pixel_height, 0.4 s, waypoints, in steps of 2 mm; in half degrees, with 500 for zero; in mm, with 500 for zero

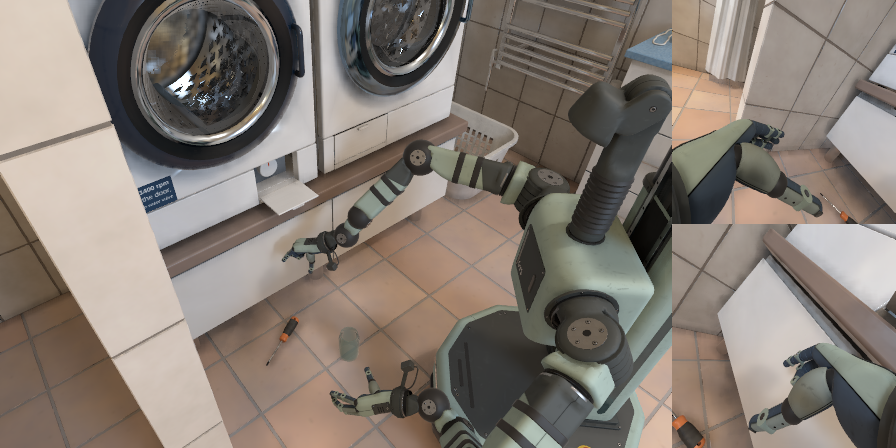R -126 1017 958, -31 95 2, -91 -31 27, 51, tips 12 -4 104, 13 82 106, 6 37 62, -8 34 56. L 26 1007 566, -51 34 79, 81 -12 57, 81, tips 13 10 103, 18 -89 104, 3 -89 105, -11 -90 102. Camera 1380, -1 67 75, 100 1 0

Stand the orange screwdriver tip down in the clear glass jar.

R294267175491511505501t500500500i500500500m500500500r500500500 L350382186500500500500
